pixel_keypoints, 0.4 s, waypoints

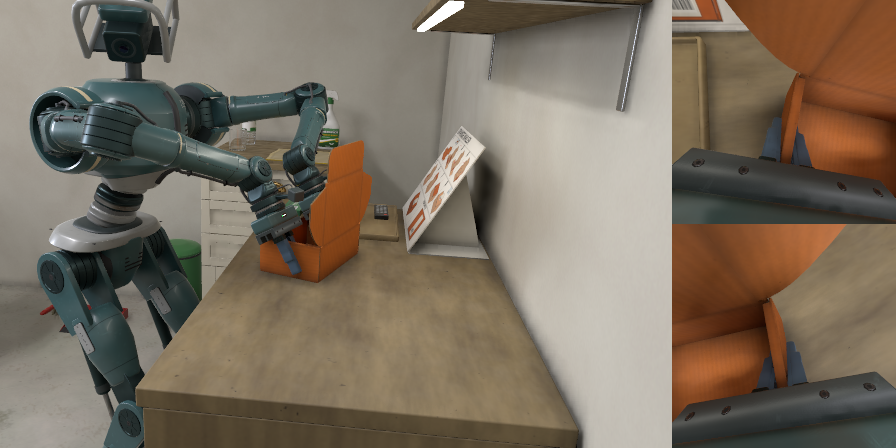R -79 87 1201, 43 90 4, -41 23 -88, 9. L 5 37 1387, 44 90 4, -40 24 -88, 9. Base. Camera 449, 5 -96 -28

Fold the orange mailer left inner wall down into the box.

R427454498458528506445538491 L469425501488496494495489508 B500500500
